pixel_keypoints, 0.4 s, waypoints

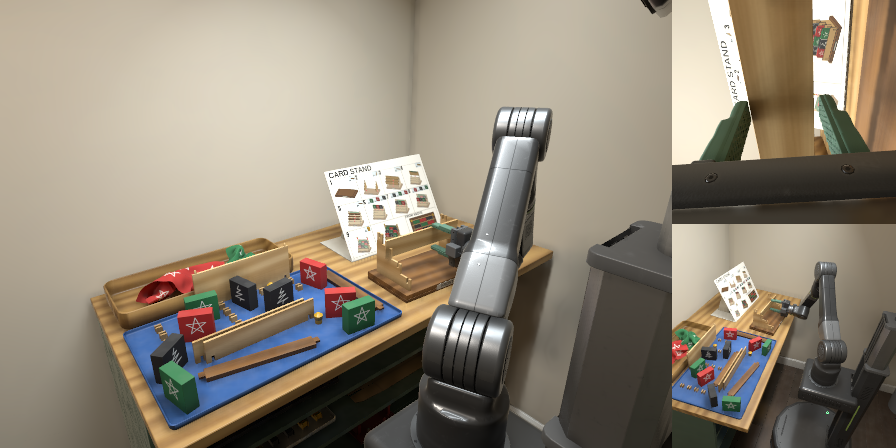R 294 37 1270, -55 -28 79, 3 93 36, 58. Base. Camera 618, -2 -93 -36

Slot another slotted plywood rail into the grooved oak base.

R636541488603503490602537488 B500500500
